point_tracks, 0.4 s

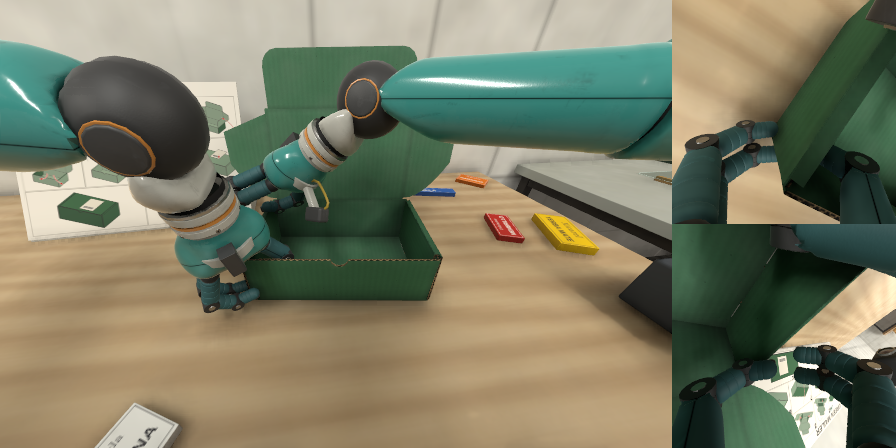R -131 -22 361, -72 45 53, -59 1 -81, 15, tips 0 -15 126, 12 17 130, -12 17 130. L -111 92 320, 6 67 74, 84 -43 33, 2, tips 0 9 128, 12 -14 134, -12 -7 128. Base. Head 0 33. Camera 270, 0 -84 -54
0: (301.2, 165.5, 0.297)
1: (263.0, 209.8, 0.375)
2: (243.7, 209.1, 0.346)
3: (0.000, -0.015, 0.126)
4: (0.012, 0.017, 0.130)
5: (-0.012, 0.017, 0.130)
10: (221.1, 234.2, 0.231)
11: (264.8, 283.2, 0.324)
12: (250.0, 291.4, 0.317)
13: (0.000, 0.009, 0.128)
14: (0.012, -0.014, 0.134)
15: (-0.012, -0.007, 0.128)
base: (0.000, 0.000, 0.000)
head: (0.000, 0.577)

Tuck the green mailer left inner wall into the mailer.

0: (304.5, 182.0, 0.311)
1: (274.8, 223.1, 0.400)
2: (239.9, 222.9, 0.347)
3: (0.000, -0.047, 0.139)
5: (-0.012, 0.017, 0.131)
10: (231.1, 234.7, 0.233)
11: (264.7, 284.1, 0.326)
12: (251.0, 290.7, 0.318)
13: (0.000, -0.004, 0.119)
14: (0.012, -0.001, 0.128)
15: (-0.012, 0.002, 0.121)
